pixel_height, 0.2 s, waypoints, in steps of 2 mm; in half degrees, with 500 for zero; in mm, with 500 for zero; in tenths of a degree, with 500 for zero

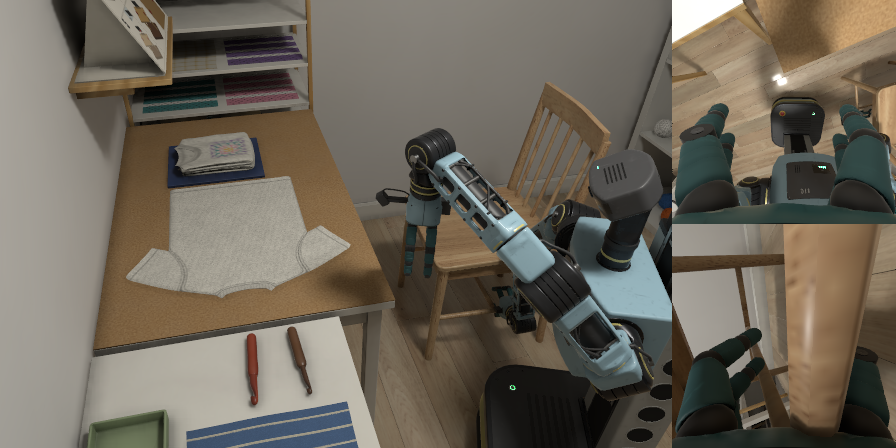R 598 1458 1485, -8 37 92, 3 93 -37, 45, tips 19 -31 131, 19 31 131, -19 31 131, -19 -31 131. L 166 712 863, 0 100 0, 17 0 99, 112, tips 19 66 131, 19 -66 131, -19 -66 131, -19 66 131. Base. Camera 1640, 0 60 80, 100 0 0

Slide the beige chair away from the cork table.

R497294092499502500499t500501500i500500500m500500500r500500500 L419247464500500500500 B501500500
